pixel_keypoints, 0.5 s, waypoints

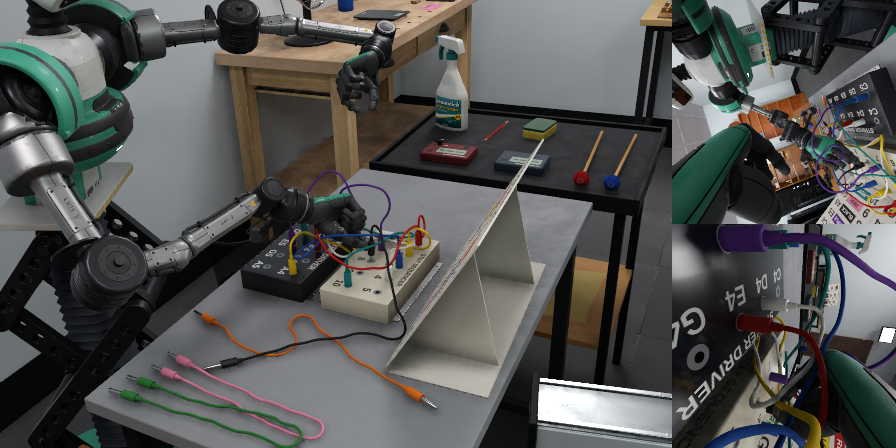R 53 39 1376, 77 64 -1, 38 -45 81, 0, tips 14 42 123, 17 51 125, 7 45 65, -10 42 57, -22 41 52. L 58 -248 1506, 27 77 -58, 96 -17 21, 8, tips 15 -30 124, 15 -63 125, 6 -43 74, -10 -40 66, -22 -39 59. Base. Camera 1550, -7 -89 -46

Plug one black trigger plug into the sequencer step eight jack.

R479469500524532500528525500t503514494i503484493m500499502r499500501l500501500 L511270500534323500519326499t500500500i500500501m500500500r500500499l501499499 B500500500
